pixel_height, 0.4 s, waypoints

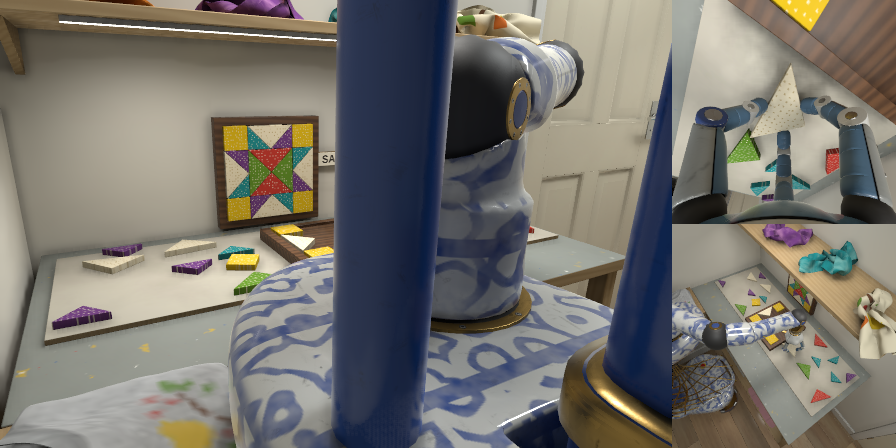R 193 287 976, 0 100 1, -53 -1 85, 43, tips 0 -30 146, 26 15 146, -25 14 146. Base. Camera 339, 0 29 96, 100 -2 0

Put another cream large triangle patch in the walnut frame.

R375225072499504499485t500502499i498499499m503498500
